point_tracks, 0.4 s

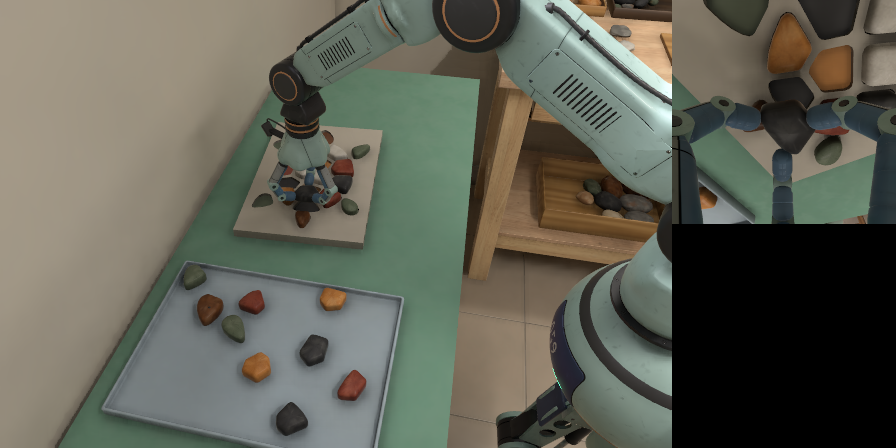R -57 -56 1085, 1 73 69, 94 -25 25, 41, tips 0 -29 133, 26 13 133, -24 12 132. Base. Camera 765, -1 -72 -69
0: (302.3, 142.7, 1.003)
1: (290.5, 197.8, 1.078)
2: (320.4, 190.4, 1.093)
3: (0.000, -0.029, 0.133)
4: (0.026, 0.013, 0.133)
5: (-0.024, 0.012, 0.132)
base: (0.000, 0.000, 0.000)

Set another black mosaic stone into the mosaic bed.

0: (302.7, 143.4, 1.010)
1: (294.7, 196.9, 1.087)
2: (317.3, 191.4, 1.098)
3: (0.000, -0.024, 0.131)
4: (0.013, 0.007, 0.126)
5: (-0.012, 0.012, 0.127)
